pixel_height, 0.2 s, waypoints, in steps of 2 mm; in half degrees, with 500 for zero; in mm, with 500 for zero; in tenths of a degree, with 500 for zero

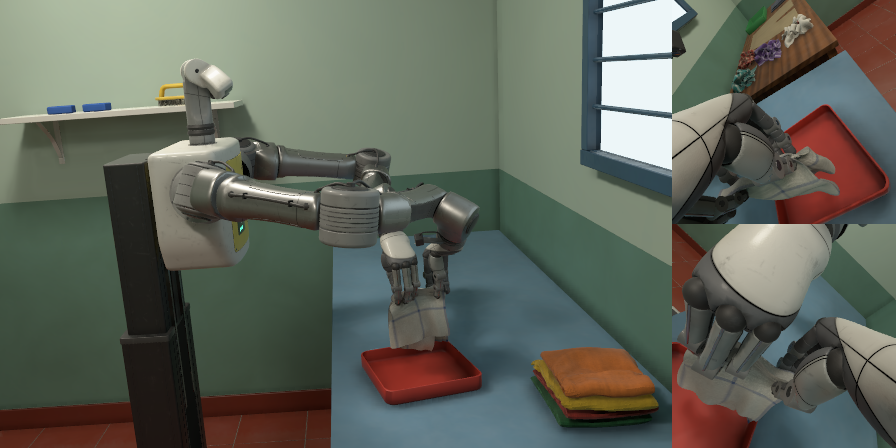R 199 507 1460, 0 100 2, -18 -2 98, 0, tips 18 44 133, 24 61 135, 7 61 135, -12 57 131. L 110 507 1442, 5 100 -1, -26 2 97, 0, tips 18 -45 134, 24 -61 135, 6 -62 135, -11 -58 132. Base. Camera 1482, -2 22 98, 100 7 0

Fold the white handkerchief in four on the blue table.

R437291487500500500499t500506498i500496498m500498499r500500500 L399296487500500500499t501491497i500504499m500503499r500501500 B554587498
